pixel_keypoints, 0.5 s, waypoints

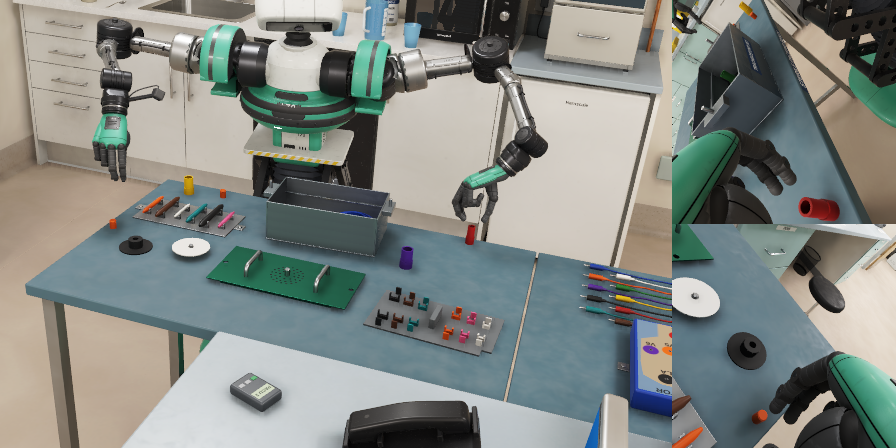R -514 -123 1914, -5 89 45, 7 45 -89, 25, tips 15 27 125, 24 67 126, 6 66 125, -10 40 66, -21 39 60. L 332 -19 1928, -10 96 25, 98 14 -15, 34, tips 15 -22 124, 24 -72 125, 6 -71 125, -10 -40 66, -22 -39 60. Base. Camera 1750, 6 -89 -45

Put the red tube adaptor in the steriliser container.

R282351500287415502284428498t500500500i500501500m500500500r500500500l500500500 L642428506643502506626498505t500495500i500506500m500506500r500500500l500500500 B500500500
